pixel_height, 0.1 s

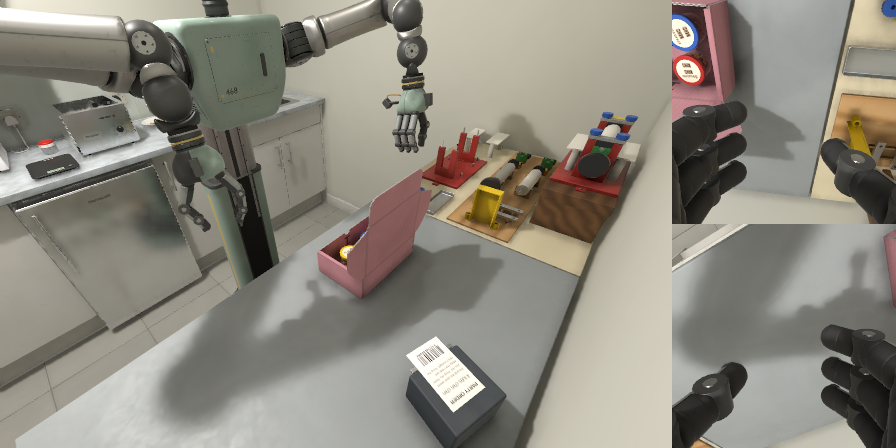R -251 346 504, 19 96 -19, 90 -10 42, 49, tips 0 -34 145, 23 33 146, 0 33 146, -23 33 147. L 214 337 833, 10 97 -21, 70 8 71, 49, tips 0 34 145, 23 -33 146, 0 -33 147, -23 -33 146. Base. Camera 613, -2 59 80, 100 4 0

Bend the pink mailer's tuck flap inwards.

R220217266500500500501t500500500i500500500m500500500r500500500 L414143276500500500501t500500500i500500500m500500500r500500500 B499504491
